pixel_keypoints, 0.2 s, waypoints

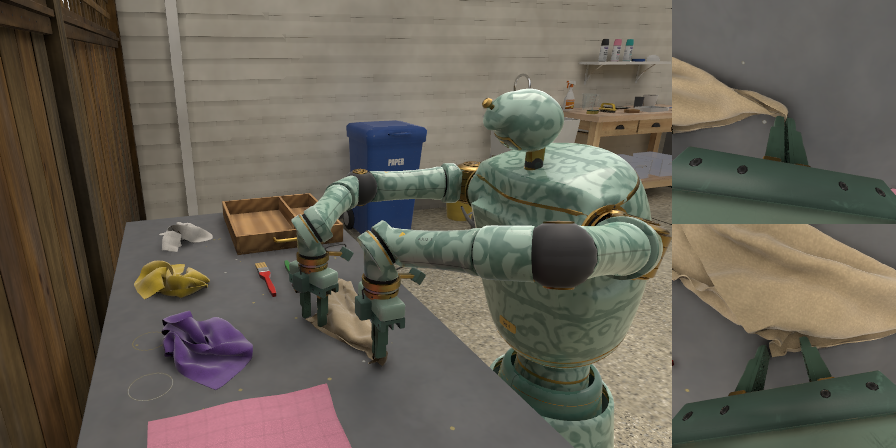R -49 205 1057, 1 94 33, 69 23 -68, 42. L 82 237 897, 0 94 33, 32 31 -90, 2. Base. Camera 563, 0 -94 -33

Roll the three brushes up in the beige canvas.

R476564501 L544600500545691497538679503 B500500500
